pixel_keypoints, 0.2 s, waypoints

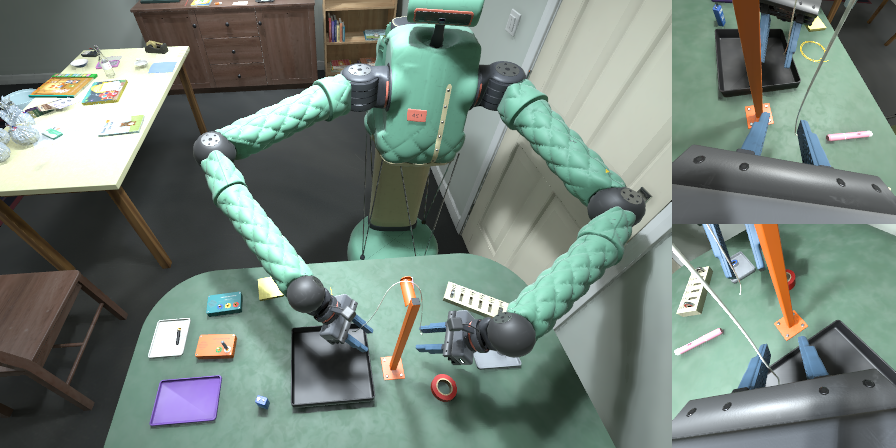R 74 293 853, 69 63 35, -34 71 -61, 40. L 217 283 823, -68 28 68, 33 -71 62, 40. Camera 1736, -1 -66 -75

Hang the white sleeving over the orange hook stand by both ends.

R485612462518637477511670476 L651658440606650454603684452
